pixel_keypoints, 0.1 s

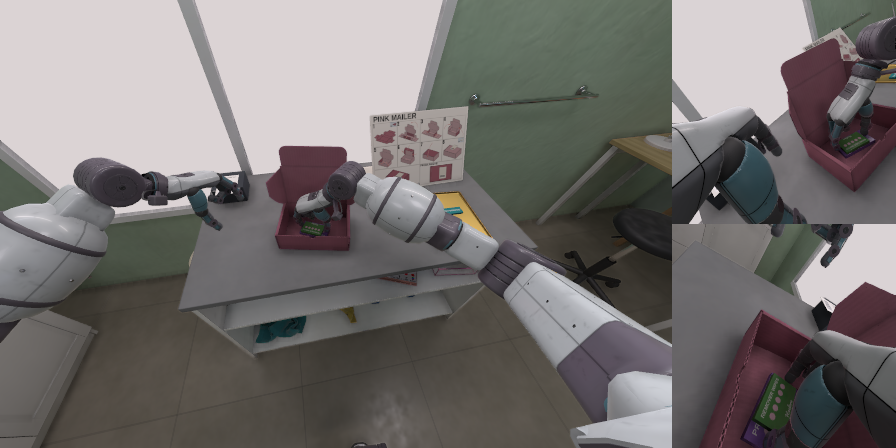R -81 4 795, 2 59 81, -96 -21 19, 49, tips 21 10 153, 21 105 155, 9 54 93. L -311 -42 646, 26 58 78, -36 80 -47, 59, tips 21 -4 154, 21 -112 155, 9 -54 93. Base. Head -8 49. Camera 635, 0 -66 -75

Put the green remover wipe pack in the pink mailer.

R472462489488500488466493490t499499500i500500500m500500500 L362432500383495497401460503t500500500i500500500m500500500 B500500500
